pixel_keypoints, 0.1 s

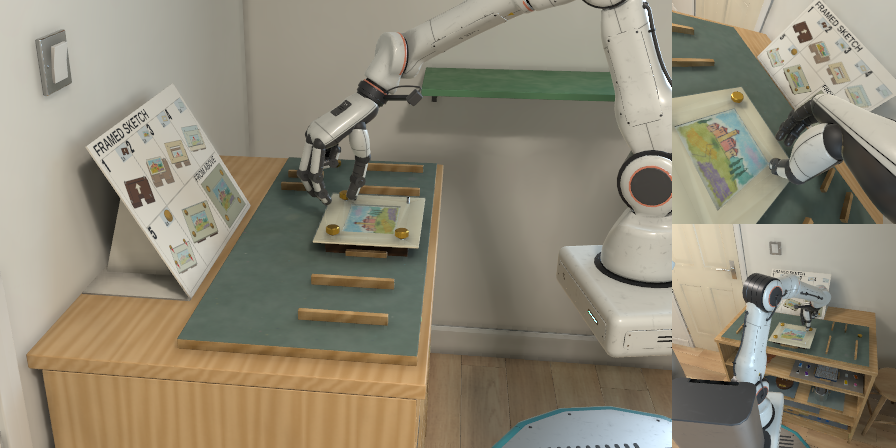R 3 -63 1644, 0 92 39, -94 14 -31, 35, tips 22 37 177, 33 93 178, 9 93 178, -14 58 93, -30 55 85. Base. Camera 664, -1 -92 -39

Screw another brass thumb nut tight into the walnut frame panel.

R490364503502449502478453503t501505499i500500500m500499500r500500500l500500500 B500500500
